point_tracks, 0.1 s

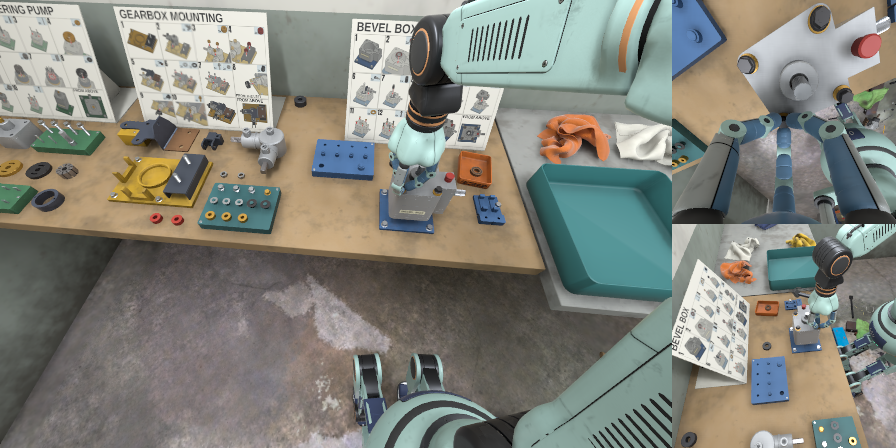R 137 -81 540, 0 53 85, 44 76 -47, 8, tips 0 -12 147, 10 6 147, -10 6 147. Camera 560, 0 -53 -85
0: (418.2, 135.3, 0.438)
1: (398.6, 178.5, 0.547)
2: (406.3, 187.9, 0.534)
3: (0.000, -0.012, 0.147)
4: (0.010, 0.006, 0.147)
5: (-0.010, 0.006, 0.147)

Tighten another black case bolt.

0: (418.1, 133.8, 0.436)
1: (395.6, 178.3, 0.543)
2: (409.1, 186.1, 0.532)
3: (0.000, -0.015, 0.147)
4: (0.013, 0.007, 0.147)
5: (-0.012, 0.008, 0.147)
